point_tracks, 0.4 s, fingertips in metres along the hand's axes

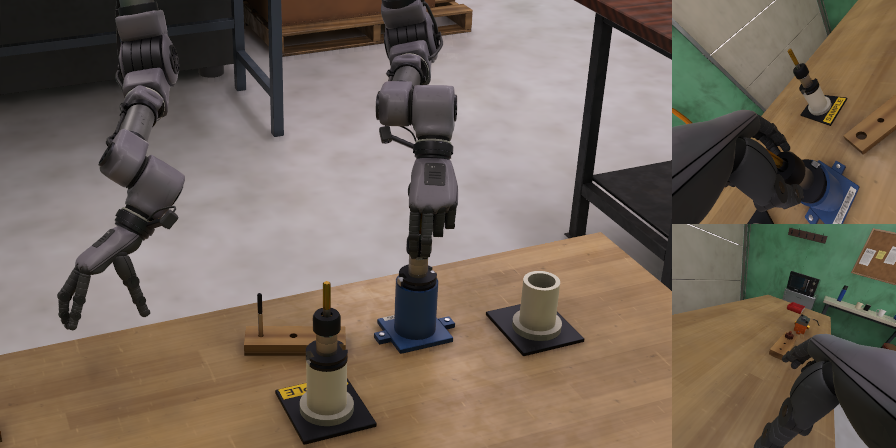R -359 144 1760, 7 99 13, -89 12 -43, 96, tips 15 -12 123, 26 105 124, 5 106 125, -16 106 122, -40 102 103. L 138 28 1850, -2 87 49, 7 -49 87, 47, tips 16 -16 125, 23 -78 126, 5 -78 125, -11 -40 66, -27 -38 59. Camera 1112, 0 -87 -49
0: (99.2, 239.1, 1.744)
1: (142.2, 308.8, 1.785)
2: (69.8, 320.2, 1.735)
3 thumb: (0.015, -0.012, 0.123)
4 index: (0.026, 0.105, 0.124)
5 middle: (0.005, 0.106, 0.125)
6 ring: (-0.016, 0.106, 0.122)
7 little: (-0.040, 0.102, 0.103)
10: (422.3, 175.5, 1.791)
11: (418.5, 230.2, 1.879)
12: (418.3, 250.5, 1.821)
13 thumb: (0.016, -0.016, 0.125)
14 index: (0.023, -0.078, 0.126)
15 middle: (0.005, -0.078, 0.125)
16 ring: (-0.011, -0.040, 0.066)
17 little: (-0.027, -0.038, 0.059)

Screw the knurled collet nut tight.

0: (99.1, 239.1, 1.744)
1: (142.1, 308.8, 1.785)
2: (69.6, 320.2, 1.735)
10: (421.9, 175.9, 1.792)
11: (402.7, 233.8, 1.870)
12: (434.4, 247.7, 1.832)
14 index: (0.023, -0.077, 0.126)
